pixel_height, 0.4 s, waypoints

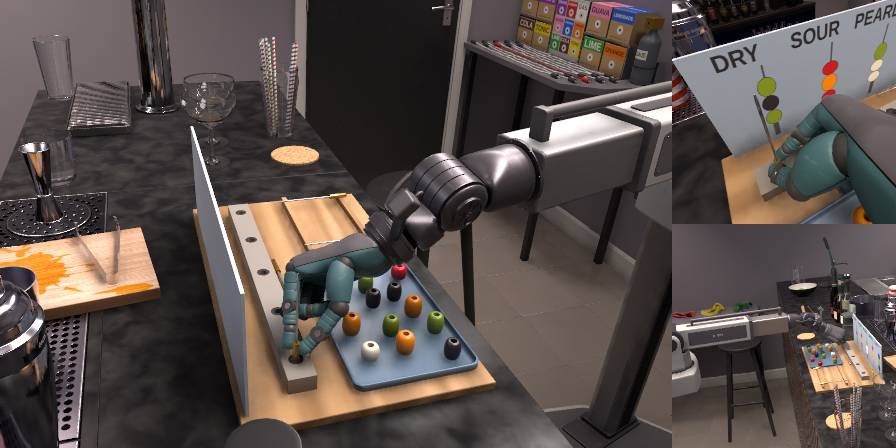R -24 417 515, -26 71 -65, -90 6 43, 0, tips 15 39 122, 17 57 121, 7 34 76, -8 29 69, -17 30 61. Base. Camera 471, 2 47 88, 100 -4 0

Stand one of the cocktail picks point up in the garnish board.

R297346046t501506498i500497499m500500501r500500499l501500501
